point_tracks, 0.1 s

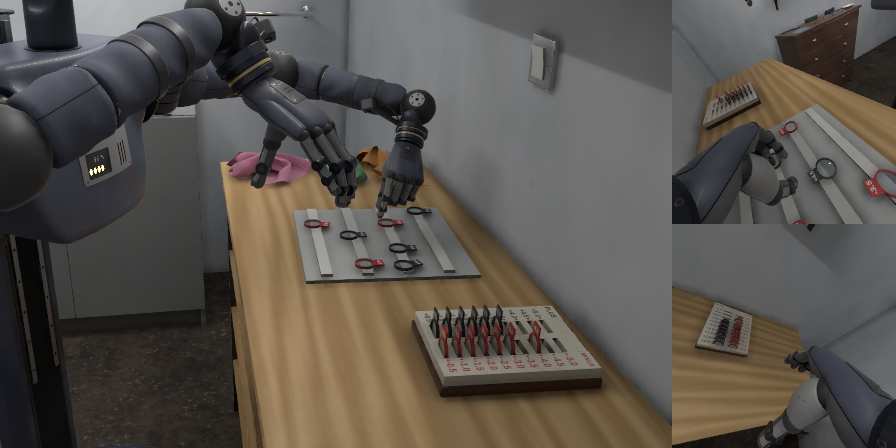R -42 -47 906, -3 92 39, 95 15 -29, 96, tips 15 -12 123, 21 106 124, 4 106 125, -13 107 122, -28 104 102. L 90 -34 1471, -34 88 34, -2 -37 93, 17, tips 14 -25 124, 15 -69 126, 6 -44 74, -10 -40 66, -22 -39 60. Base. Camera 627, 3 -92 -39
0: (302.0, 88.4, 0.859)
1: (258.2, 178.4, 0.922)
2: (345.8, 191.1, 0.889)
3: (0.015, -0.012, 0.123)
4: (0.021, 0.106, 0.124)
5: (0.004, 0.106, 0.125)
6: (-0.013, 0.107, 0.122)
7: (-0.028, 0.104, 0.102)
10: (402.0, 151.6, 1.430)
11: (379.4, 202.9, 1.488)
12: (380.8, 209.3, 1.454)
13: (0.014, -0.025, 0.124)
14: (0.015, -0.069, 0.126)
15: (0.006, -0.044, 0.074)
16: (-0.010, -0.040, 0.066)
17: (-0.022, -0.039, 0.060)
base: (0.000, 0.000, 0.000)

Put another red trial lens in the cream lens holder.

0: (301.9, 88.2, 0.859)
1: (258.2, 178.3, 0.922)
2: (345.7, 190.9, 0.889)
10: (383.1, 155.5, 1.455)
11: (358.1, 203.9, 1.515)
12: (357.8, 210.1, 1.480)
13: (0.015, -0.025, 0.124)
15: (0.006, -0.043, 0.074)
16: (-0.010, -0.041, 0.065)
